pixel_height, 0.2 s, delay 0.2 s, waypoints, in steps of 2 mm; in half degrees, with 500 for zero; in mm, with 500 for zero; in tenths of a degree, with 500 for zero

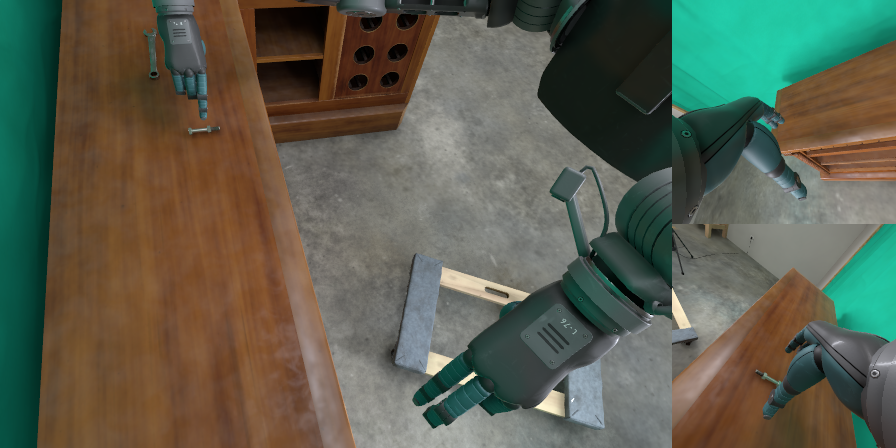R -186 577 610, 0 100 -1, 26 -1 -97, 63, tips 15 -7 124, 16 98 126, 6 44 75, -10 40 66. L 186 413 90, 0 100 0, 78 0 62, 96, tips 15 12 123, 23 -106 124, 6 -106 125, -10 -40 66. Base. Camera 1629, 11 85 51, 99 -13 0

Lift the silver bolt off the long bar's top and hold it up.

R195102513500500500479t500513497i500480482m500500500r500500500 L468365608t500500500i500500500m500500500r500500500 B500500500
